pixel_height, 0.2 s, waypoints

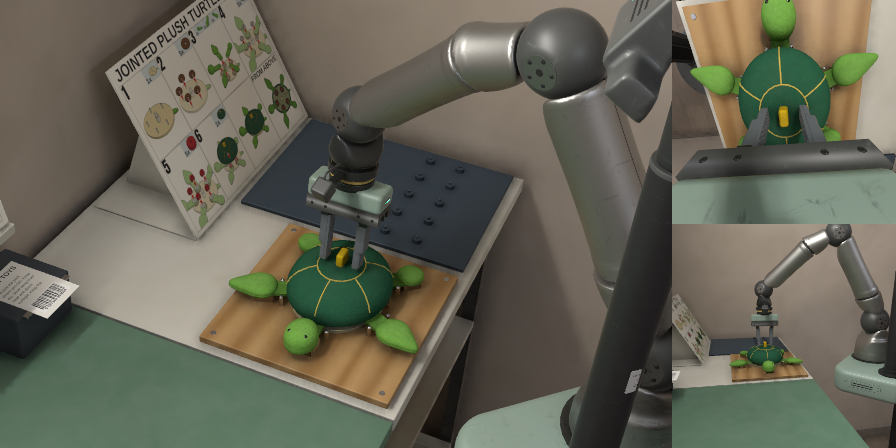R 73 1017 1258, -5 99 -12, -91 1 41, 40. Base. Camera 1104, 4 61 79, 100 -6 0

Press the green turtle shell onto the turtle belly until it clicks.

R342241109500500500500
